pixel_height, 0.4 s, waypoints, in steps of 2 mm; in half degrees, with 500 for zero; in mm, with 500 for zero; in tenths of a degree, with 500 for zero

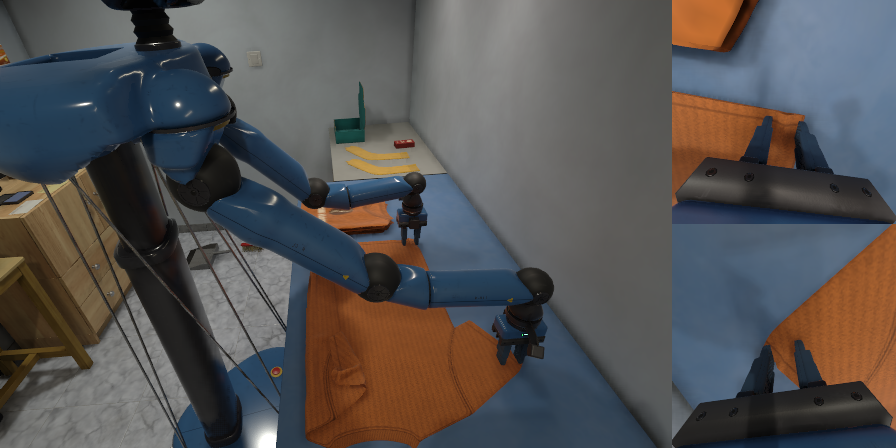R 371 733 530, 1 100 0, -100 1 -5, 31. L 221 733 1015, 0 100 0, 100 0 4, 33. Base. Camera 1528, -3 54 84, 100 6 0

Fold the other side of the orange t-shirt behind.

R506357395499500501480 L407241395500500500481 B500500500
